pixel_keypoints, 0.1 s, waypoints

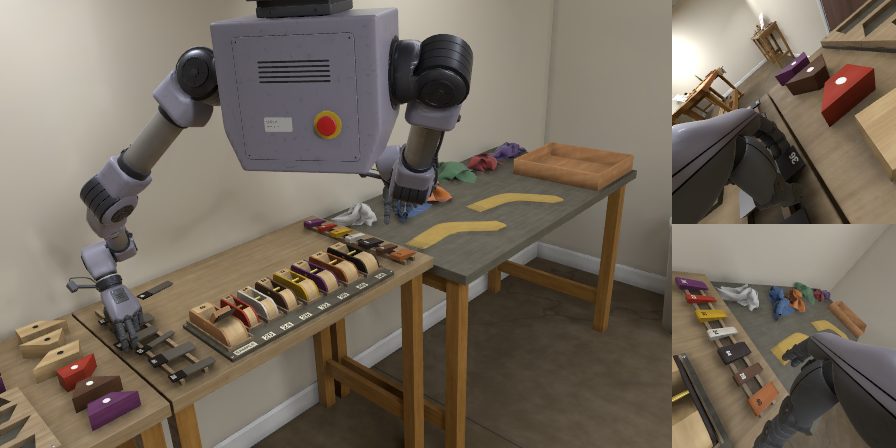R 172 -29 1805, 1 94 35, 38 -32 87, 96, tips 15 -12 123, 26 105 124, 5 106 125, -16 106 122, -40 102 103. L -539 297 1519, 7 92 38, -65 -26 72, 48, tips 15 -15 125, 23 -78 125, 5 -78 125, -11 -40 66, -27 -38 59. Base. Camera 1698, -6 -92 -39

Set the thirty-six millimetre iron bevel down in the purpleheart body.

R557427500t500500500 L279611500284666497293680502t500494500i500504500m500506500r500500500l500500500 B500500500
